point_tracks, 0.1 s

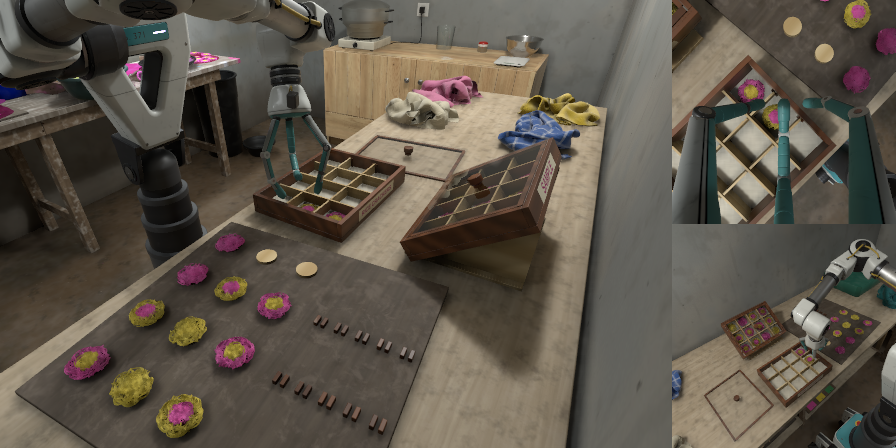R -77 -71 818, 9 97 23, -95 2 32, 61, tips 0 -39 200, 35 19 200, 27 -15 166. Base. Camera 472, -1 -83 -56
0: (290.7, 128.5, 0.790)
1: (315.9, 187.4, 0.805)
2: (279.9, 189.1, 0.831)
3: (0.000, -0.039, 0.200)
4: (0.035, 0.019, 0.200)
5: (0.027, -0.015, 0.166)
base: (0.000, 0.000, 0.000)

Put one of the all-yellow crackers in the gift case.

0: (271.9, 137.7, 0.725)
1: (299.0, 201.1, 0.755)
2: (260.8, 199.8, 0.780)
5: (0.027, -0.016, 0.166)
